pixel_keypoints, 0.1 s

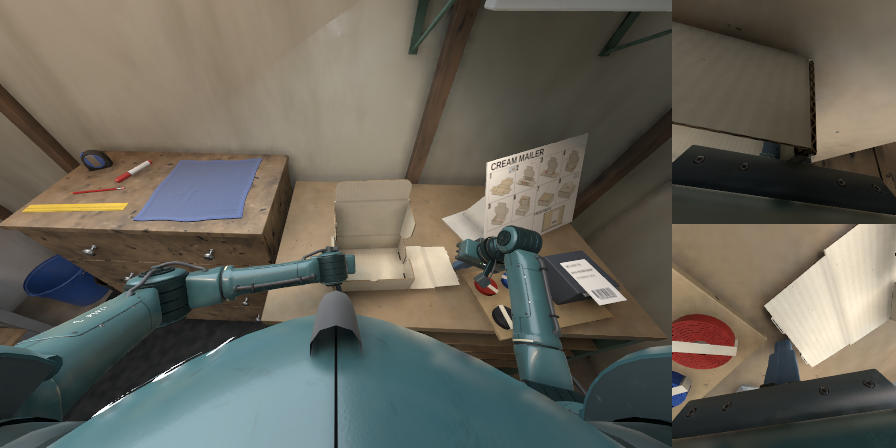R 365 124 670, -13 41 90, -93 -36 3, 0. L -7 116 671, 1 12 99, -100 4 0, 9. Base. Head 0 49. Camera 605, 0 -66 -75

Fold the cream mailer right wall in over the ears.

R647544503621563502612558502 L495561503493556502500557502 B500500500
